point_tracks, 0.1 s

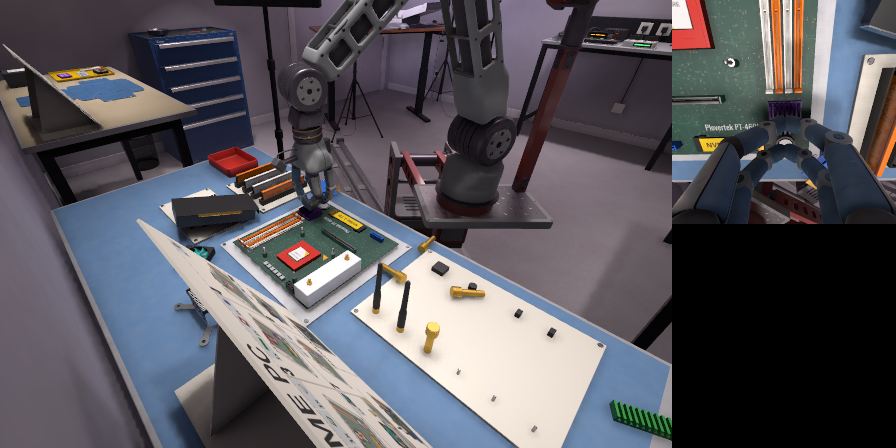R -47 -54 761, 6 79 61, -69 -41 60, 0, tips 19 -3 145, 18 7 145, -18 5 147, -18 -5 146. Base. Camera 439, -1 -81 -59
0: (308.9, 151.4, 0.688)
1: (317.5, 201.2, 0.755)
2: (311.8, 198.0, 0.767)
3: (0.019, -0.003, 0.145)
4: (0.018, 0.007, 0.145)
5: (-0.018, 0.005, 0.147)
6: (-0.018, -0.005, 0.146)
base: (0.000, 0.000, 0.000)

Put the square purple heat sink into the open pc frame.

0: (308.6, 152.2, 0.687)
1: (317.4, 201.6, 0.756)
2: (311.8, 198.3, 0.768)
3: (0.019, 0.017, 0.133)
4: (0.018, -0.023, 0.127)
5: (-0.018, -0.026, 0.126)
6: (-0.018, 0.027, 0.126)
